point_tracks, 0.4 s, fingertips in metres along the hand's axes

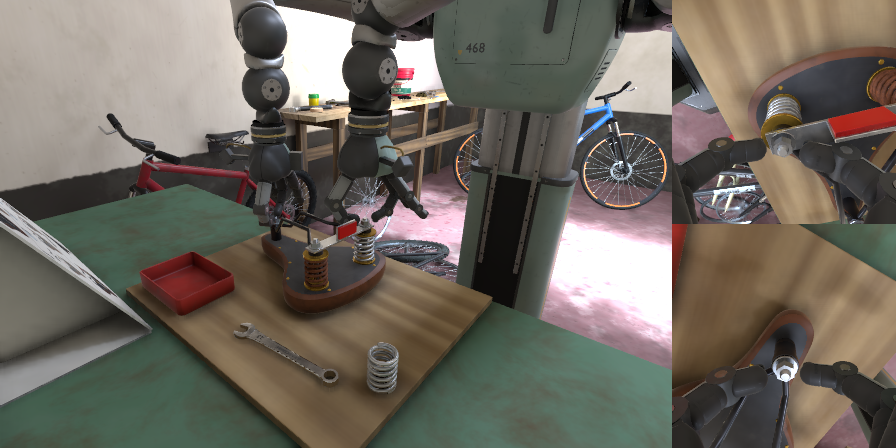R -115 -7 723, -1 92 40, 19 -39 90, 22, tips 0 -21 128, 23 99 133, 0 19 130, -23 99 132. L 48 -1 635, 0 91 41, -90 18 -40, 23, tips 0 20 128, 23 -99 132, 0 -20 130, -23 -101 130. Base. Camera 368, 0 -92 -40
0: (269.2, 155.9, 0.676)
1: (269.2, 223.8, 0.704)
2: (276.8, 215.2, 0.742)
3 thumb: (0.000, -0.021, 0.128)
4 index: (0.023, 0.099, 0.133)
5 middle: (0.000, 0.019, 0.130)
6 ring: (-0.023, 0.099, 0.132)
10: (366.3, 149.6, 0.585)
11: (352.5, 224.6, 0.626)
12: (375.3, 219.8, 0.643)
13 thumb: (0.000, 0.020, 0.128)
14 index: (0.023, -0.099, 0.132)
15 middle: (0.000, -0.020, 0.130)
16 ring: (-0.023, -0.101, 0.130)
base: (0.000, 0.000, 0.000)

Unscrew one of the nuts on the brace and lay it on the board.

0: (268.9, 155.5, 0.675)
1: (266.2, 222.0, 0.710)
2: (279.6, 216.1, 0.736)
3 thumb: (0.000, -0.017, 0.127)
4 index: (0.023, 0.100, 0.132)
5 middle: (0.000, 0.014, 0.128)
6 ring: (-0.023, 0.100, 0.131)
10: (366.5, 149.2, 0.586)
11: (354.6, 220.5, 0.640)
12: (374.6, 223.2, 0.629)
13 thumb: (0.000, 0.016, 0.129)
14 index: (0.023, -0.103, 0.129)
15 middle: (0.000, -0.015, 0.130)
16 ring: (-0.023, -0.102, 0.129)
